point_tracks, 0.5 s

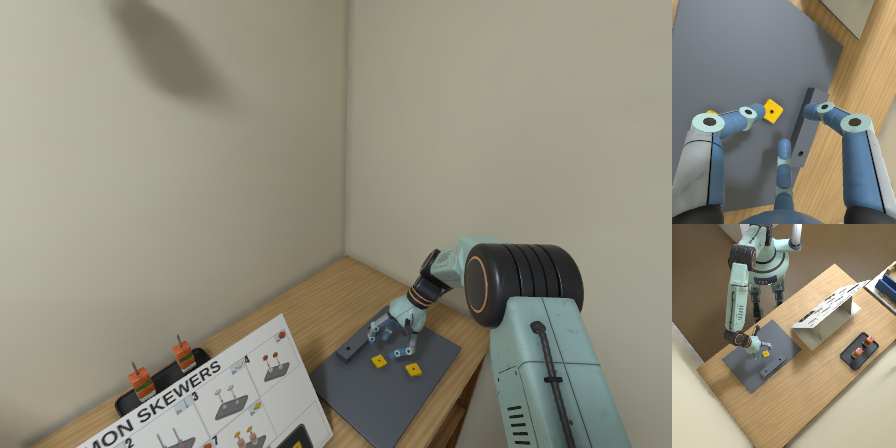R 126 311 804, -47 82 33, -59 -57 57, 50, tips 0 -33 146, 28 17 146, -28 17 146. Base. Camera 738, 0 -88 -47
0: (408.9, 309.0, 0.765)
1: (392.8, 353.4, 0.784)
2: (374.6, 332.3, 0.824)
3: (0.000, -0.033, 0.146)
4: (0.028, 0.017, 0.146)
5: (-0.028, 0.017, 0.146)
base: (0.000, 0.000, 0.000)

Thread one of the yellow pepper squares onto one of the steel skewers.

0: (438.4, 322.1, 0.760)
1: (422.5, 367.7, 0.775)
2: (401.3, 347.0, 0.811)
3: (0.000, -0.032, 0.146)
4: (0.028, 0.016, 0.146)
5: (-0.028, 0.016, 0.146)
